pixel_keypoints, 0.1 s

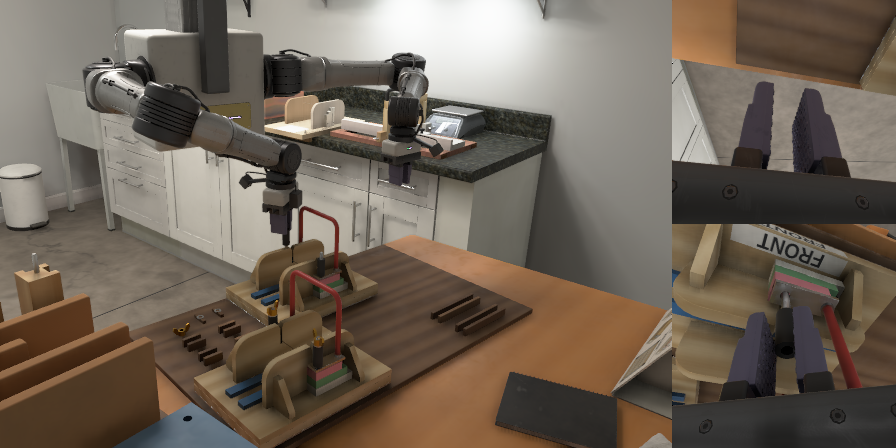R -130 6 1434, -3 92 39, 32 -37 88, 16. L 164 -117 1560, -2 93 36, -75 23 -63, 18. Base. Camera 698, 3 -93 -36

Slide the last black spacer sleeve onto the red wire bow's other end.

R444433500442507502447501498 L565363500 B500500500
